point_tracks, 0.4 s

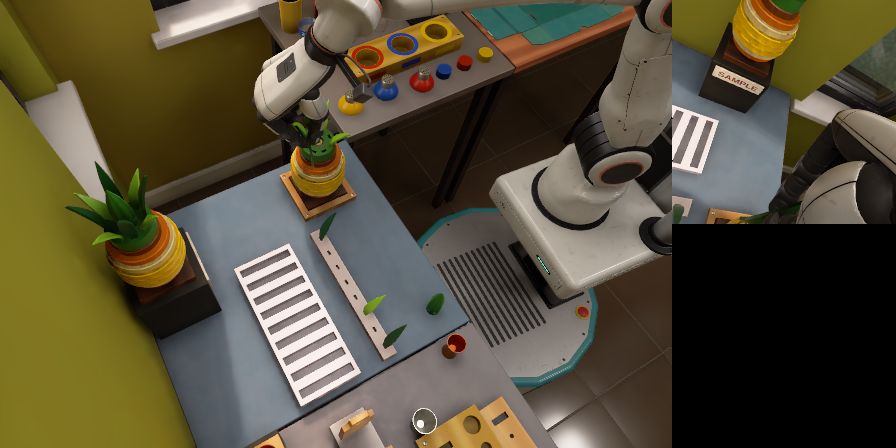R -57 -154 890, 18 38 91, -97 21 10, 0, tips 22 54 176, 24 74 179, 9 64 89, -15 61 80, -31 60 73. Base. Camera 982, 4 -48 -88
0: (285.4, 96.5, 0.781)
1: (308.8, 136.0, 0.889)
2: (298.0, 138.5, 0.891)
3: (0.022, 0.054, 0.176)
4: (0.024, 0.074, 0.179)
5: (0.009, 0.064, 0.089)
6: (-0.015, 0.061, 0.080)
7: (-0.031, 0.060, 0.073)
base: (0.000, 0.000, 0.000)

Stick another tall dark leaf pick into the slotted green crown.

0: (286.2, 74.6, 0.811)
1: (306.2, 112.6, 0.922)
2: (296.5, 117.2, 0.922)
3: (0.024, 0.066, 0.173)
4: (0.026, 0.062, 0.174)
6: (-0.015, 0.061, 0.079)
